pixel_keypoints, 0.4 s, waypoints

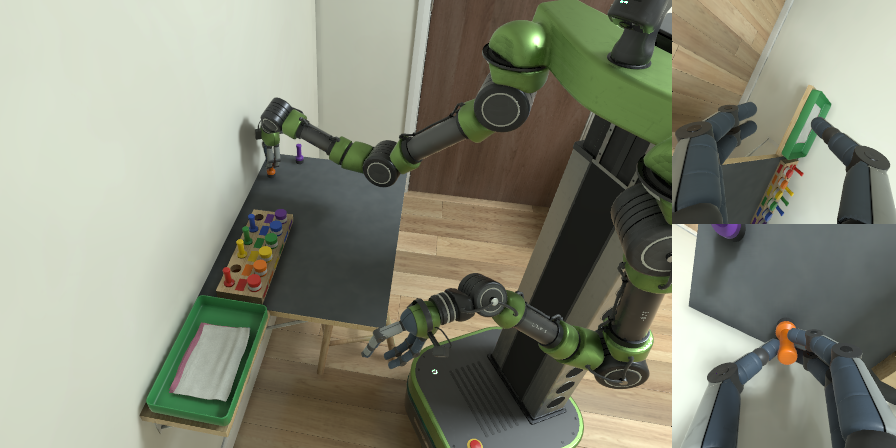R -217 -204 1629, -9 71 70, 40 67 -62, 6, tips 0 -11 145, 12 12 146, -12 10 147. L 91 265 1004, -67 67 32, -67 -35 -66, 60, tips 0 39 145, 12 -38 146, -12 -38 147. Base. Camera 1045, 0 -72 -69

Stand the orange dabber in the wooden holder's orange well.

R431350472431395472433399476t500507497i500495498m500494498 L586640500531688498556699502t500500500i500500500m500500500 B500500500
